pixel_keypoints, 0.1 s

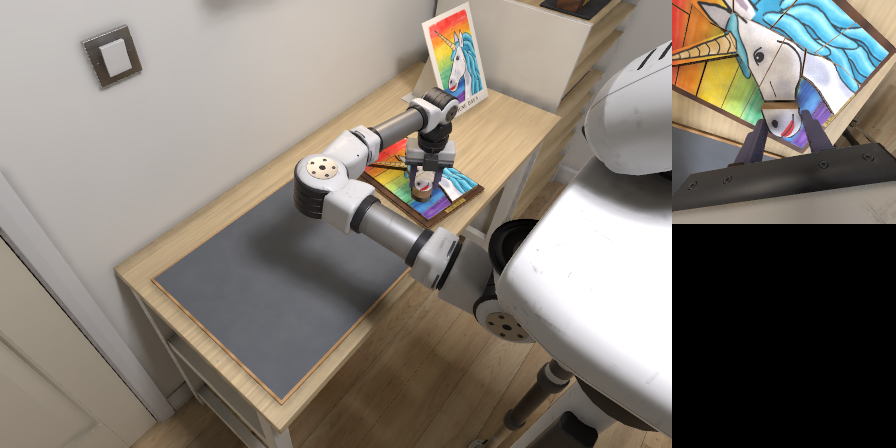R 220 -103 1138, 0 66 75, 100 7 -6, 48. Base. Camera 842, 0 -67 -74

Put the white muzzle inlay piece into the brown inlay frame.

R594382501575437501598440502 B500500500
